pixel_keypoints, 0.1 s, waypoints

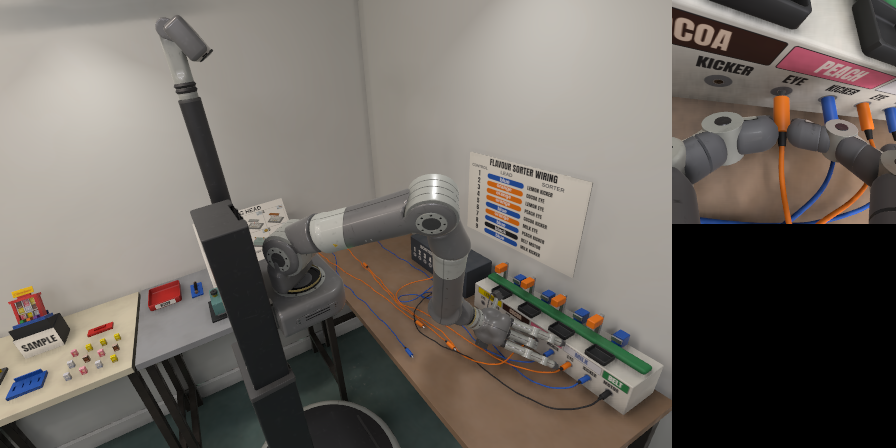R 555 345 1013, 90 42 15, 20 -7 -98, 5, tips 0 -16 158, 30 95 176, 0 12 160, -30 95 176. Base. Camera 882, -14 -88 -45

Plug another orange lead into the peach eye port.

R654669490688674493692677501t500507496m500490494r500500500 B500500501
